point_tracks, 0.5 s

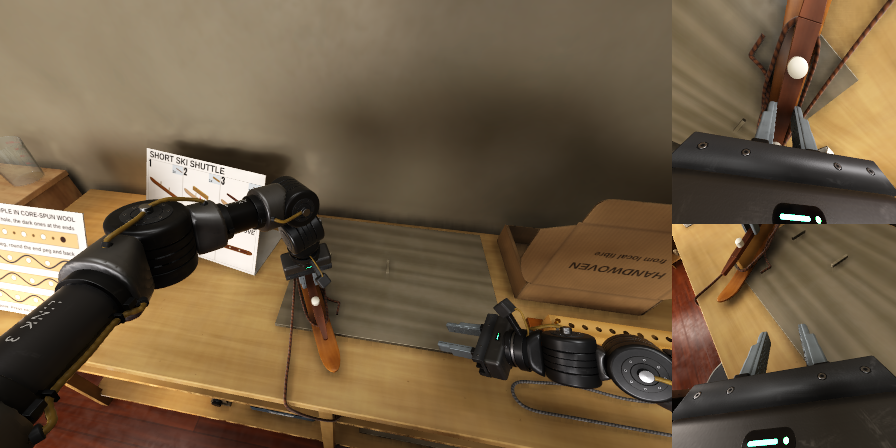R 243 242 630, -65 13 75, 57 -57 59, 40. L -68 150 764, 1 64 77, -95 24 -19, 21. Base. Camera 1520, 0 -72 -69
0: (509.3, 346.2, 0.540)
1: (443.2, 347.4, 0.612)
2: (453.0, 325.1, 0.648)
10: (304.5, 254.6, 0.672)
11: (301.1, 282.7, 0.760)
12: (316.3, 278.3, 0.768)
base: (0.000, 0.000, 0.000)

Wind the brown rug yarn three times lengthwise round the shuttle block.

0: (509.1, 346.6, 0.539)
1: (442.9, 347.7, 0.611)
2: (452.7, 325.3, 0.647)
10: (302.1, 264.5, 0.603)
11: (306.6, 277.5, 0.713)
12: (314.7, 276.4, 0.713)
